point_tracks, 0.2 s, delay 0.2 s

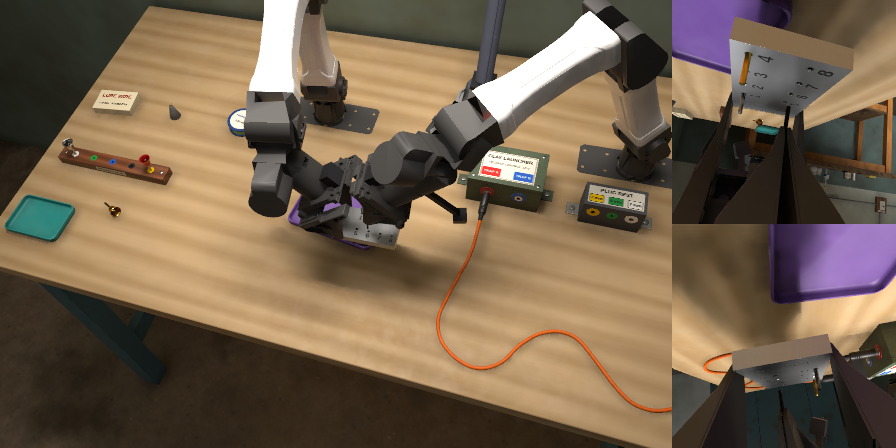R 9 -7 1069, 71 49 50, 24 -84 48, 60. L 56 -6 1024, -65 28 71, -20 84 -51, 1. Camera 976, -10 -54 -83
0: (287.1, 181.7, 1.009)
1: (334.4, 238.7, 1.050)
2: (345.5, 199.3, 1.089)
10: (424.7, 196.3, 0.939)
11: (368.3, 224.6, 1.018)
12: (370.5, 213.6, 1.029)

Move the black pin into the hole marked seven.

0: (287.1, 181.7, 1.009)
1: (334.7, 237.5, 1.051)
2: (345.1, 200.4, 1.088)
10: (432.0, 203.1, 0.934)
11: (375.9, 227.8, 1.018)
12: (378.8, 217.7, 1.028)
